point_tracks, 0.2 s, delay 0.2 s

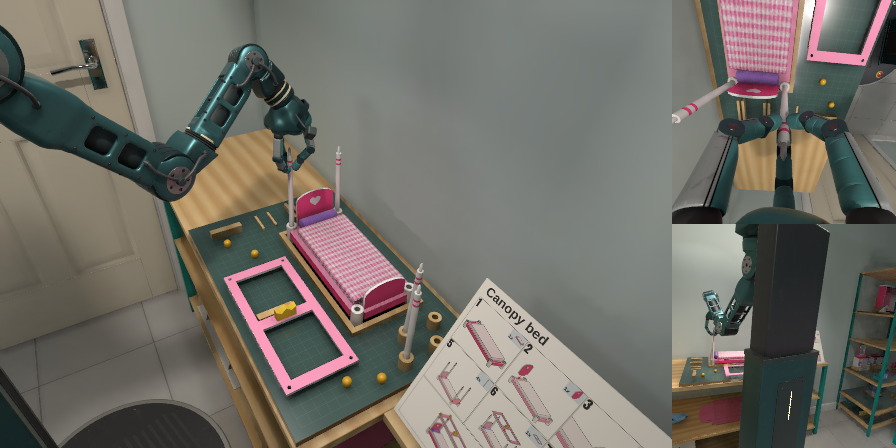R -104 -133 1054, -2 78 62, -100 3 -8, 6, tips 0 -12 151, 10 6 151, -9 5 151. Base. Camera 790, 2 -78 -62
0: (286.5, 114.6, 0.979)
1: (294.6, 163.9, 1.055)
2: (282.9, 164.1, 1.052)
3: (0.000, -0.012, 0.151)
4: (0.010, 0.006, 0.151)
5: (-0.009, 0.005, 0.151)
base: (0.000, 0.000, 0.000)

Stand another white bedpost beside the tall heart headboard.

0: (284.7, 123.7, 0.993)
1: (292.3, 171.7, 1.068)
2: (283.5, 172.1, 1.067)
3: (0.000, 0.000, 0.144)
4: (-0.005, -0.003, 0.141)
5: (0.008, -0.002, 0.141)
